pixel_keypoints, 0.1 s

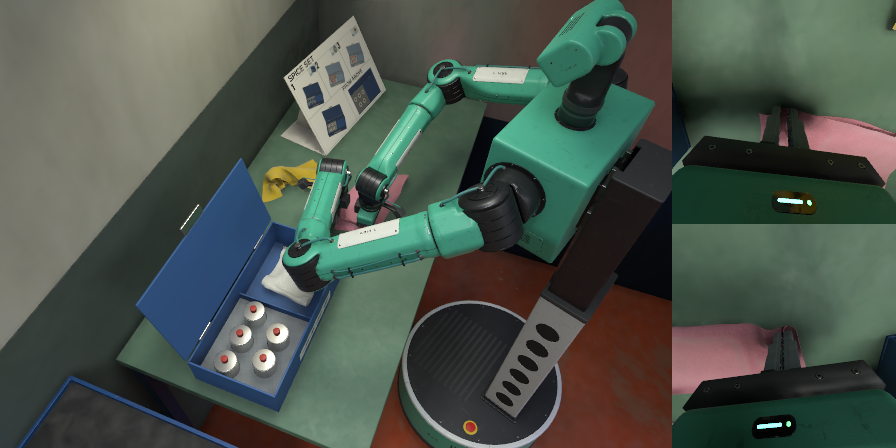R 101 12 1607, 2 57 82, -37 76 -53, 2. L -2 -20 1636, 4 60 80, 36 -75 55, 11. Base. Camera 2135, -1 -62 -78

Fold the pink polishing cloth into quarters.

R534469500533502499532507502 L497451500501480503496498498 B500500500
